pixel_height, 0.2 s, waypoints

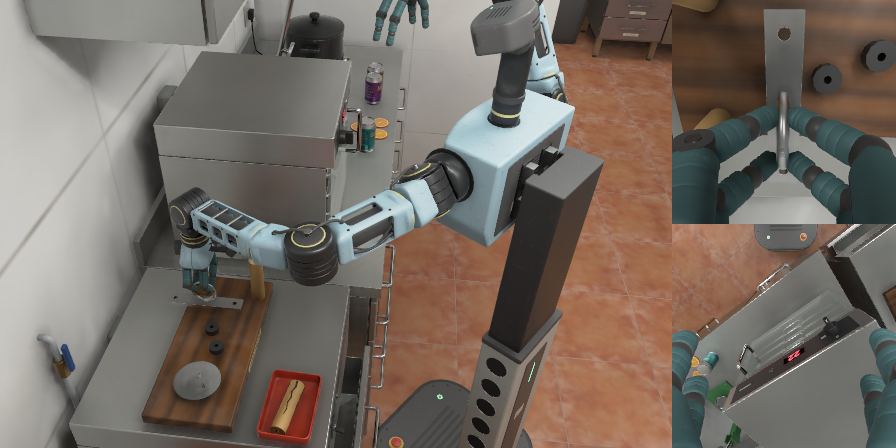R 157 584 1403, 0 100 0, -67 0 -74, 112, tips 19 -66 131, 19 66 131, -19 66 131, -19 -66 131. L -287 1040 1042, -1 100 0, -12 0 -99, 3, tips 18 9 130, 19 -11 130, -19 -11 130, -19 9 130. Base. Camera 1178, 1 64 77, 100 -1 0

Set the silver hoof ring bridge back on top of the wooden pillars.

R401028594500500500500 L198262206500500500497t500486493i500522488m500521488r500480489 B500500500
